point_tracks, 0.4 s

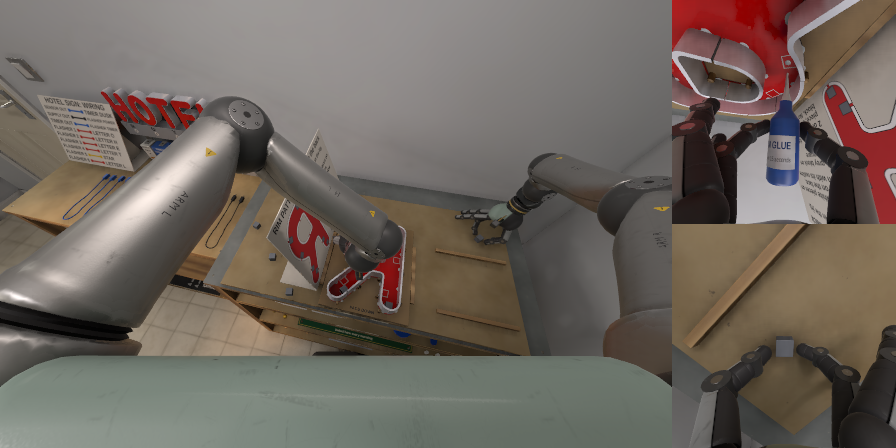R 521 43 814, -20 61 76, -61 -69 39, 28, tips 0 -24 145, 23 102 129, 0 22 147, -23 103 129. L 51 42 714, -2 -9 100, -100 1 -2, 27, tips 0 24 144, 23 -78 145, 0 -21 146, -23 -78 145. Base. Head 0 55. Camera 730, 0 -57 -82
0: (507.6, 213.5, 0.723)
1: (487.2, 240.0, 0.805)
2: (475.5, 230.4, 0.824)
3: (0.000, -0.024, 0.145)
4: (0.023, 0.102, 0.129)
5: (0.000, 0.022, 0.147)
6: (-0.023, 0.103, 0.129)
10: (355.7, 243.4, 0.595)
11: (343.8, 236.5, 0.713)
12: (358.9, 236.3, 0.715)
13: (0.000, 0.024, 0.144)
14: (0.023, -0.078, 0.145)
15: (0.000, -0.021, 0.146)
16: (-0.023, -0.078, 0.145)
base: (0.000, 0.000, 0.000)
head: (0.001, 0.961)

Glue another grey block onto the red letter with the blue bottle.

0: (507.3, 213.4, 0.722)
1: (487.0, 240.1, 0.804)
2: (475.2, 230.3, 0.823)
4: (0.023, 0.102, 0.130)
6: (-0.023, 0.104, 0.128)
10: (355.3, 243.0, 0.594)
11: (345.8, 236.2, 0.713)
12: (356.1, 236.1, 0.714)
13: (0.000, 0.016, 0.142)
14: (0.023, -0.078, 0.144)
15: (0.000, -0.007, 0.142)
